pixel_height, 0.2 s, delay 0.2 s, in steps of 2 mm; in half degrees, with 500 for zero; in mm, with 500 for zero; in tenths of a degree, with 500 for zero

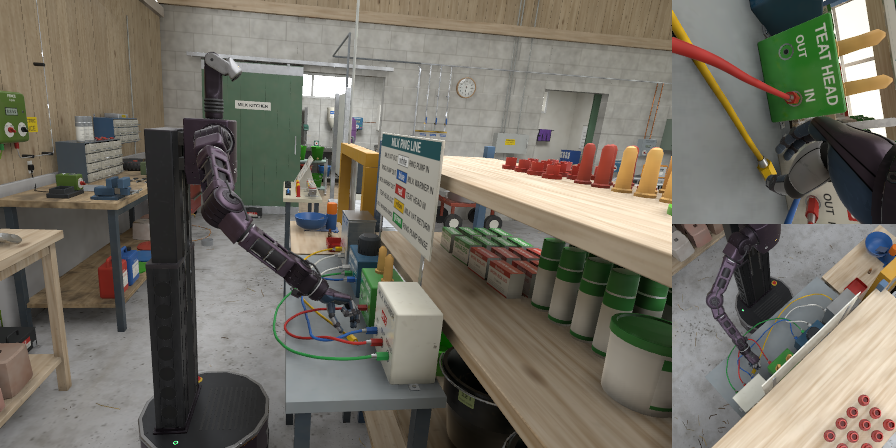R 60 542 1003, 36 84 -40, 85 -12 52, 28, tips 13 19 105, 20 60 106, 5 60 105, -8 34 56, -18 33 50. Base. Camera 1431, 1 24 97, 100 -6 0

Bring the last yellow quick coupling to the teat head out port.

R349337430499501499500t500500500i500500500m500500500r500500500l500500499
